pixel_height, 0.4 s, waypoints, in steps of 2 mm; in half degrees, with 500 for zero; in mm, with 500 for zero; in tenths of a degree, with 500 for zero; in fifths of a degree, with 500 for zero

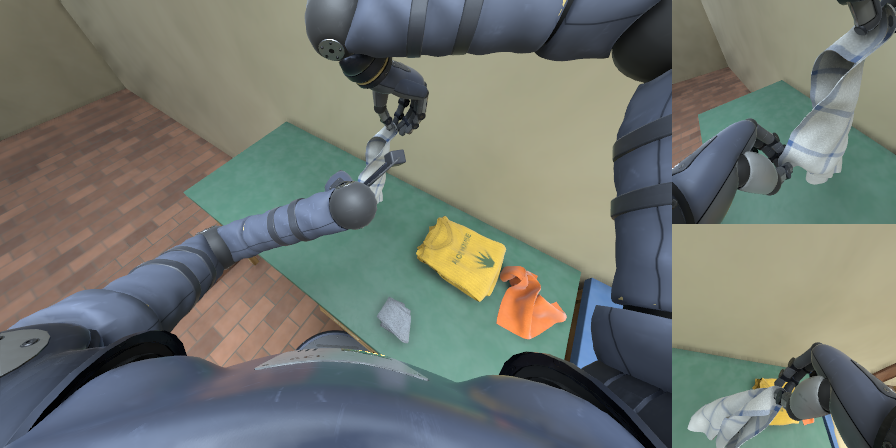R 113 275 407, 13 99 6, 90 -14 42, 0, tips 16 42 123, 21 57 125, 4 56 124, -12 52 122, -28 54 109. L 50 439 355, 39 87 30, 60 0 -80, 0, tips 15 -45 122, 21 -57 125, 4 -55 124, -13 -53 122, -28 -55 109. Base. Head 3 58. Camera 1527, 0 85 53, 100 0 0

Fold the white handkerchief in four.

R391123626t501509497i500493497m500498499r500500500l500500500 L351195546498503501500t501494498i500506498m500500500r500500500l500500500 B500500500 E499500
